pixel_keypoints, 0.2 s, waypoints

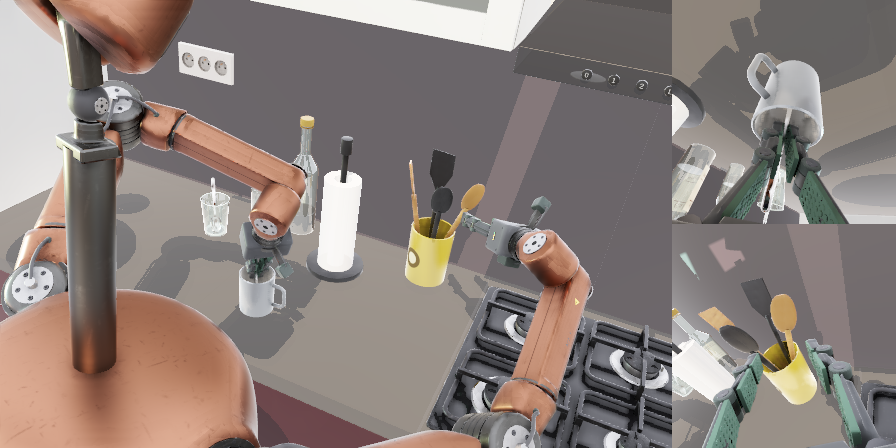R 315 -2 1329, -20 -23 95, 95 19 24, 60. L -176 101 1368, -23 47 85, -95 10 -31, 6. Camera 897, 8 -86 -51

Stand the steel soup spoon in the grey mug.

R670517500 L427534501411571500428568502
